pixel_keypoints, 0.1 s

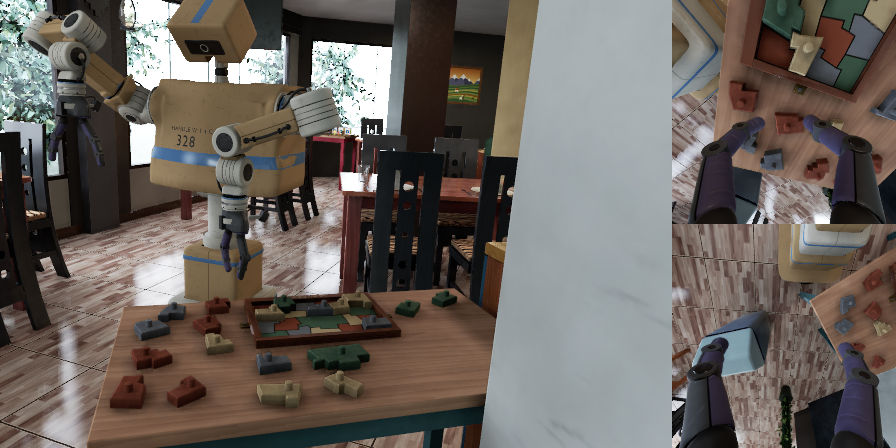R -628 -159 1256, -5 97 24, 95 12 -30, 126, tips 0 -74 146, 0 74 147. L -242 108 1234, -5 97 23, 60 21 -77, 45, tips 0 31 146, 0 -31 147. Base. Camera 1261, 5 -97 -23

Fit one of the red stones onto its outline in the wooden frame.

R238325500 L390507491395587488383574493t500500500i500500500 B500500500
